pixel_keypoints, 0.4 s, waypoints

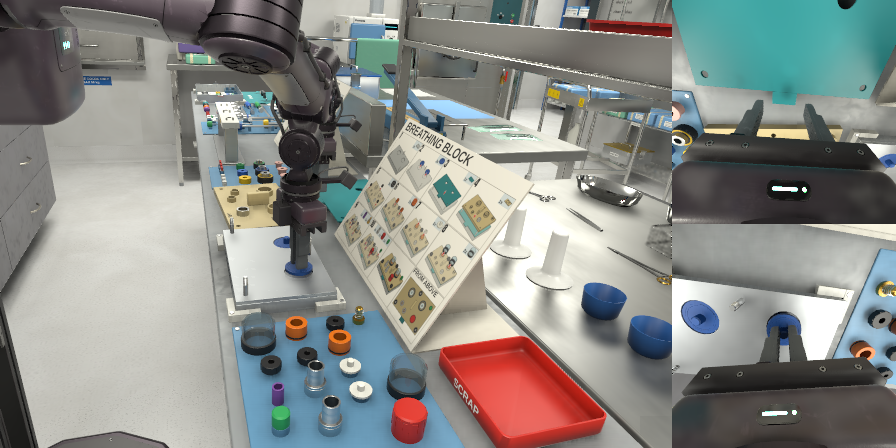R -66 63 883, -5 91 40, 48 38 -80, 12. L -42 -104 1233, -6 91 40, 28 40 -87, 56. Base. Camera 1321, 6 -91 -40

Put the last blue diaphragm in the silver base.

R464463502462552499462559507 L485367500 B500500500
